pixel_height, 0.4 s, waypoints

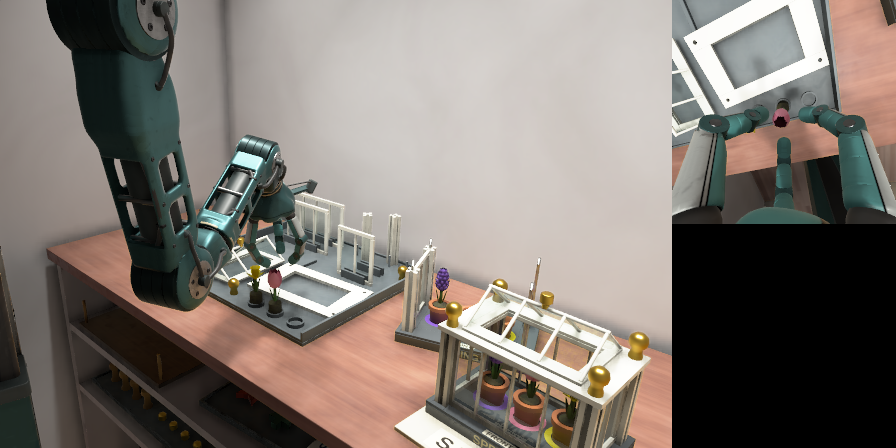R -101 432 1012, 12 98 12, 5 12 -99, 42, tips 0 -29 153, 25 14 152, -25 15 152. Base. Camera 573, 1 34 94, 100 -2 0

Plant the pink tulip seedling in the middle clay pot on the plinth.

R273255138504509515499t500500500i500500501m501499500 B500500500
